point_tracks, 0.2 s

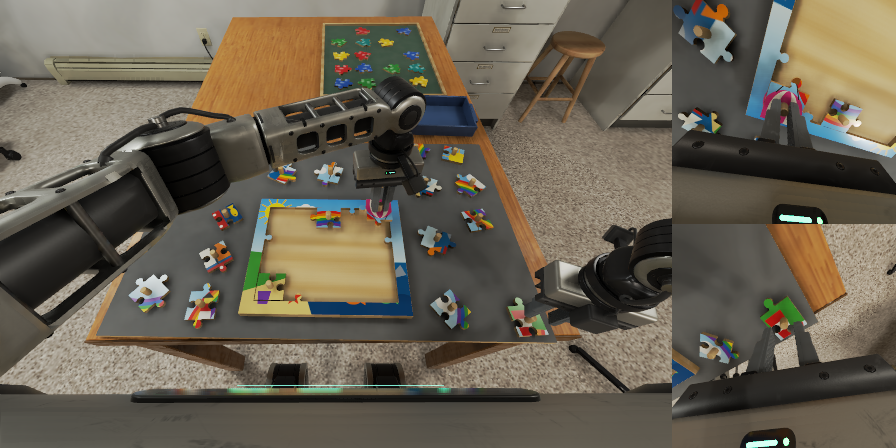R 338 146 444, 0 54 84, 94 30 -19, 26. L 89 -39 548, 1 61 79, -99 9 -5, 10. Base. Head 0 57. Camera 514, 0 -54 -84
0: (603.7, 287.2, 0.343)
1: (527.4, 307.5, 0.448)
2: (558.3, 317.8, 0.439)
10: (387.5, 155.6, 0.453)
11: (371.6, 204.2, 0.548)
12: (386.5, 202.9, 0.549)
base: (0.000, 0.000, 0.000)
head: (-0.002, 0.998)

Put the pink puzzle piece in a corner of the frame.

0: (601.4, 288.0, 0.346)
1: (526.3, 308.1, 0.451)
2: (556.9, 318.2, 0.442)
10: (387.1, 157.0, 0.456)
11: (373.9, 204.9, 0.550)
12: (383.8, 204.1, 0.552)
